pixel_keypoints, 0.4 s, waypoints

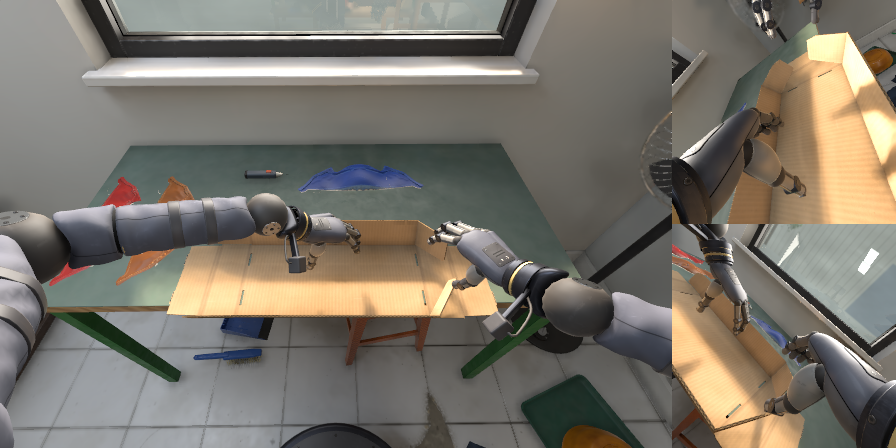R 214 73 589, -21 28 94, -40 -90 18, 78, tips 15 1 125, 21 93 125, 4 93 125, -13 94 121, -27 95 107. L -5 74 690, 6 59 81, -92 34 -18, 96, tips 15 9 124, 21 -102 125, 4 -102 126, -13 -103 122, -27 -101 104. Base. Head 0 50. Camera 1420, 0 -64 -77

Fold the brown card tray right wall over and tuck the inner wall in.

R673555486640612481609541482t499499500i500499500m500500500r500500500l500500500 L493494502479556501518519509t500499500m500500500r500499500l500499499 B500500500
